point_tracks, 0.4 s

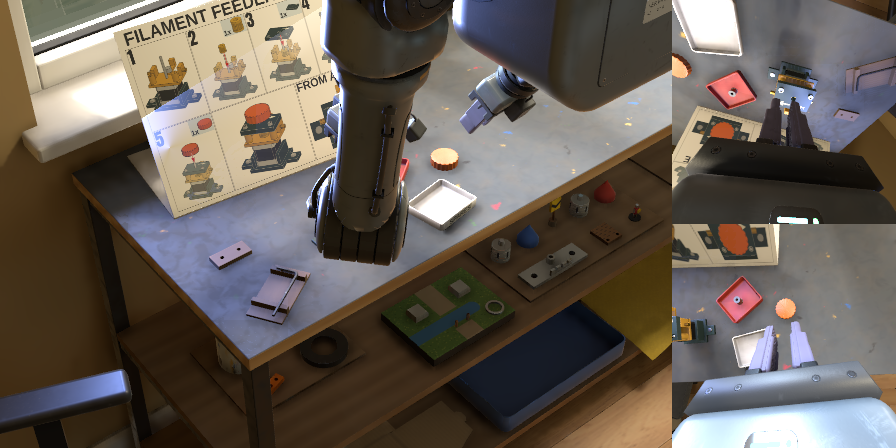R 219 -164 1743, -34 38 86, 74 -45 49, 22. L 28 -87 1657, -9 66 75, -75 45 -48, 13. Base. Camera 1148, -2 -75 -66
0: (512.7, 80.0, 1.640)
1: (466.5, 123.0, 1.733)
2: (484.8, 112.3, 1.753)
10: (362.2, 104.7, 1.567)
11: (345.2, 169.1, 1.649)
12: (362.1, 159.6, 1.665)
base: (0.000, 0.000, 0.000)

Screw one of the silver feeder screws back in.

0: (512.6, 79.9, 1.640)
1: (466.5, 123.0, 1.733)
2: (484.7, 112.2, 1.753)
10: (360.3, 99.0, 1.573)
11: (356.7, 171.1, 1.645)
12: (357.2, 156.4, 1.669)
